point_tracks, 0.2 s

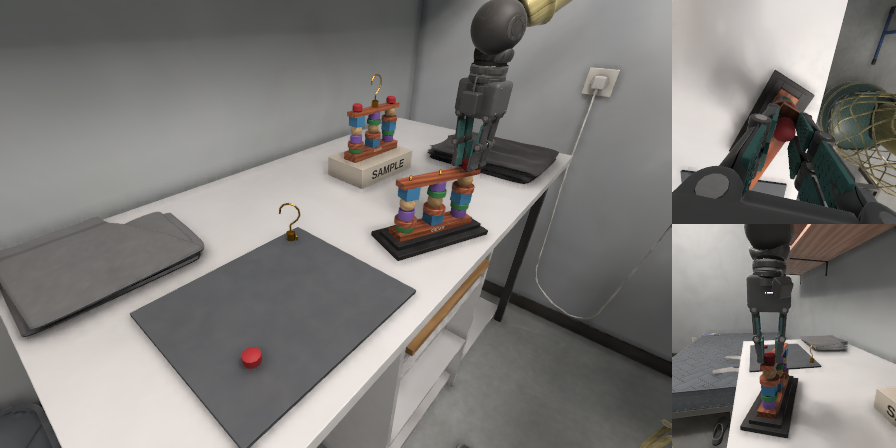R 269 -134 726, -2 86 51, 65 40 -64, 23. Camera 1204, 1 -86 -52
0: (482.2, 94.2, 0.664)
1: (459.5, 153.4, 0.739)
2: (478.4, 159.3, 0.712)

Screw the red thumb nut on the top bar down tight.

0: (481.3, 94.8, 0.665)
1: (461.2, 154.7, 0.737)
2: (475.8, 159.1, 0.715)
